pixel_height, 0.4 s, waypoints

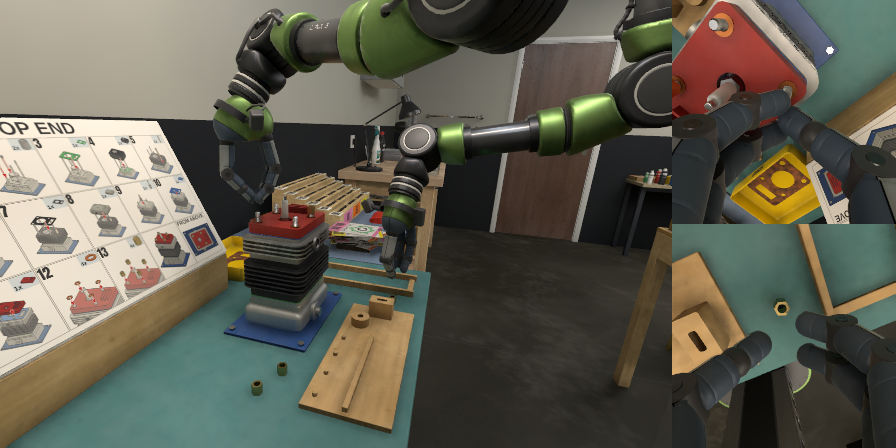R 129 271 652, 2 99 13, 56 -12 82, 15, tips 0 -17 146, 12 16 147, -12 15 146. L -130 116 572, 12 99 -1, -92 11 -38, 0, tips 0 5 145, 12 -5 146, -12 -4 147. Base. Camera 354, 1 27 96, 100 -4 0

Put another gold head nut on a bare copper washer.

R394285041500497500499t500500500i500500501m500500499 L255193238500501500501t500499500i500500500m500502499 B501500500
